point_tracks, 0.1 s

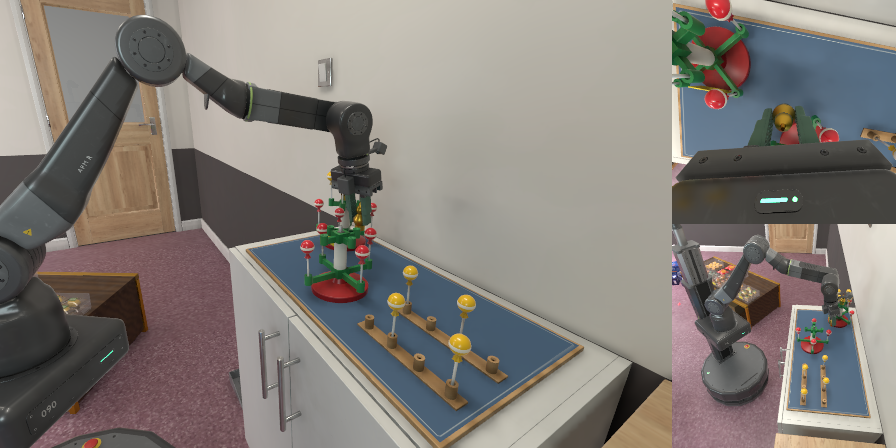R 56 -15 812, 12 88 46, 74 23 -63, 29. Base. Camera 378, 2 -95 -32
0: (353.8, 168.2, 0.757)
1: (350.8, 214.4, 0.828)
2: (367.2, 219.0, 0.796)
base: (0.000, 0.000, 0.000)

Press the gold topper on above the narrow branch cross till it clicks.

0: (345.2, 157.7, 0.707)
1: (349.0, 209.4, 0.768)
2: (355.2, 211.4, 0.754)
